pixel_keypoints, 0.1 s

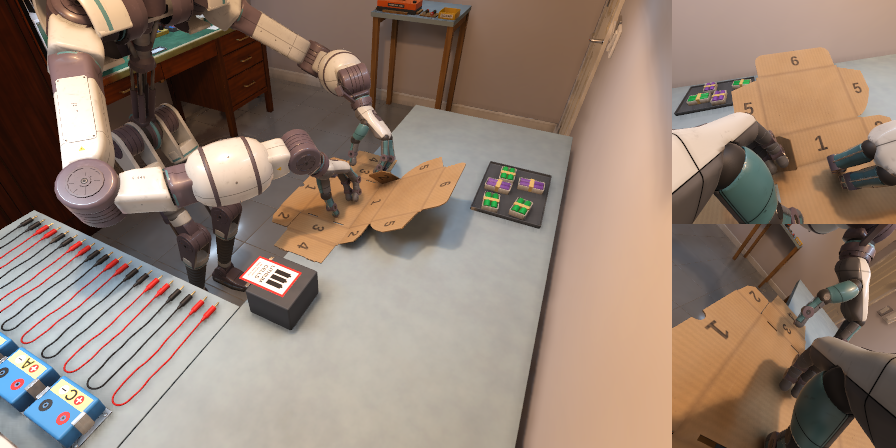R 20 -60 1157, 27 81 52, 54 -58 61, 60, tips 22 18 153, 30 98 155, 6 98 154. L 91 -181 1230, -26 90 34, -90 -36 26, 59, tips 22 -18 153, 30 -97 155, 6 -98 155. Base. Camera 1582, -1 -75 -66

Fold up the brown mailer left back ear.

R495417509497485505513460510t500500500i502509501m499500501 L536363482516415495541427491t500501500i500501499m500500500 B500500500
